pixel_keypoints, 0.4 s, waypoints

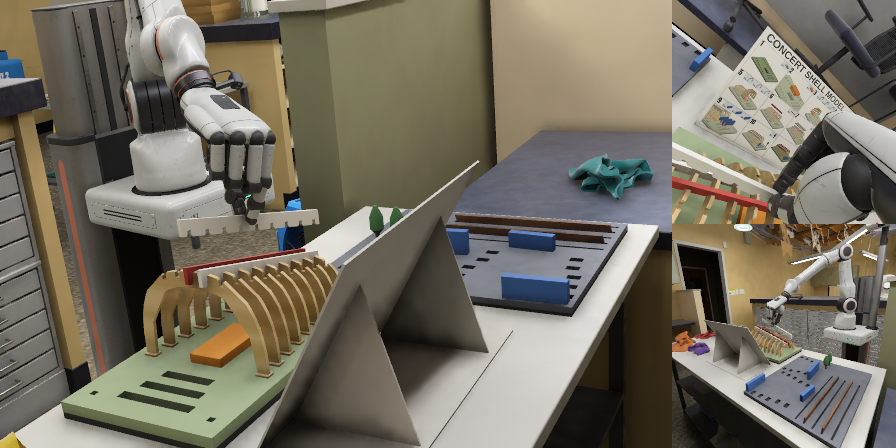R -138 -20 1301, 3 99 13, 72 6 -69, 0, tips 21 55 176, 23 77 178, 9 64 89, -15 60 80, -31 59 73. Base. Camera 575, -10 -95 -31

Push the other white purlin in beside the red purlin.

R387395495384513493397514492t501510497i502490496m500500500r501500500l501499500 B500500500
